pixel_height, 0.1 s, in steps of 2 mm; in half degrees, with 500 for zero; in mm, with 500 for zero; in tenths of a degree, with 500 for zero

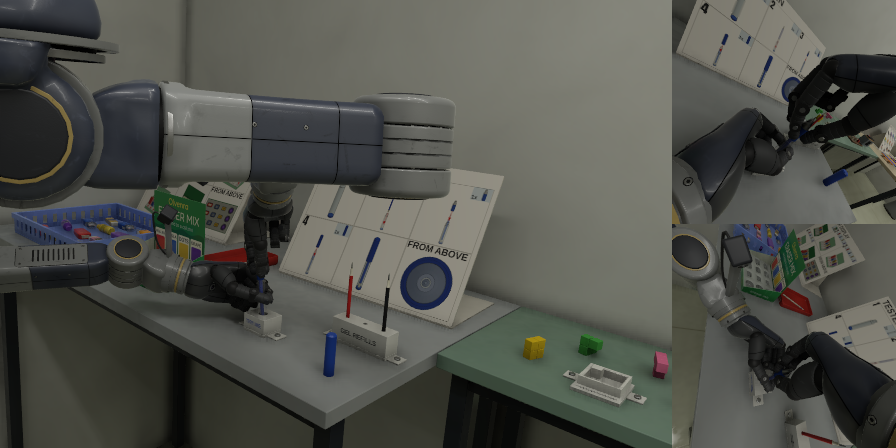R -102 279 893, 9 100 0, -28 2 96, 2, tips 15 38 124, 23 54 125, 5 55 125, -10 40 59, -21 40 53. L -89 331 888, 79 26 -55, -57 0 -82, 0, tips 18 -44 121, 18 -49 123, 7 -45 62, -10 -43 55, -22 -42 51. Base. Camera 1248, 2 22 98, 100 -8 0

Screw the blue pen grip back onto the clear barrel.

R258267484503537500498t502515495i498492497m501492496r500501498l500500499 L261297458500498500500t502472483i506528482m500500500r500500500l501501500
